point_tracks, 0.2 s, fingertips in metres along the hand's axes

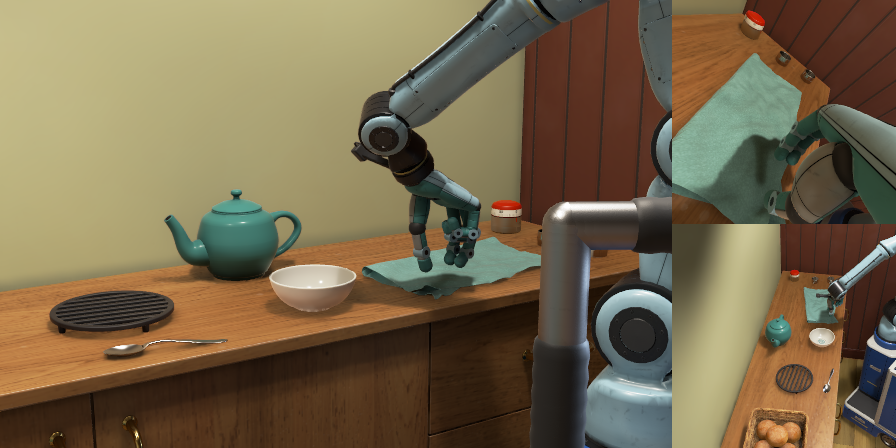R 168 57 1503, 1 98 21, 83 -13 55, 41, tips 18 29 148, 28 85 149, 7 90 149, -11 48 78, -25 47 71. Camera 433, -1 -98 -22
0: (439.5, 185.1, 1.478)
1: (424.1, 260.9, 1.487)
2: (452.8, 255.3, 1.520)
3 thumb: (0.018, 0.029, 0.148)
4 index: (0.028, 0.085, 0.149)
5 middle: (0.007, 0.090, 0.149)
6 ring: (-0.011, 0.048, 0.078)
7 little: (-0.025, 0.047, 0.071)

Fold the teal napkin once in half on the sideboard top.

0: (429.5, 184.0, 1.484)
1: (414.3, 259.4, 1.493)
2: (442.8, 253.8, 1.527)
3 thumb: (0.018, 0.027, 0.148)
5 middle: (0.007, 0.085, 0.149)
6 ring: (-0.011, 0.048, 0.079)
